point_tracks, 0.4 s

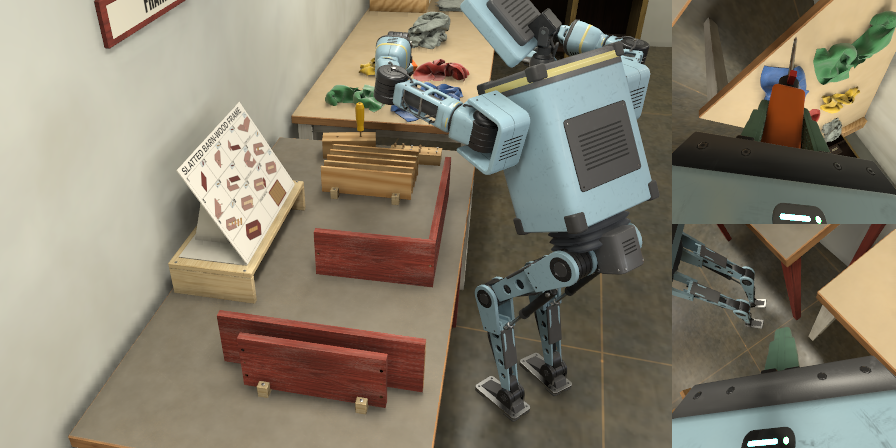R 710 -515 2459, -40 92 3, -75 -34 57, 0. L 235 -530 2416, 13 37 92, -49 -78 39, 42. Base. Camera 1117, -3 -84 -55
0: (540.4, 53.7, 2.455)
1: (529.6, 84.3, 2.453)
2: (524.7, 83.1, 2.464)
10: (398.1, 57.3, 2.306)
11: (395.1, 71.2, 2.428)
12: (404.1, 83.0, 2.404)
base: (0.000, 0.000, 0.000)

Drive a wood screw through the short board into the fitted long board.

0: (540.4, 53.7, 2.455)
1: (529.7, 84.3, 2.453)
2: (524.8, 83.1, 2.464)
10: (403.8, 57.9, 2.292)
11: (401.2, 73.0, 2.413)
12: (404.9, 84.5, 2.392)
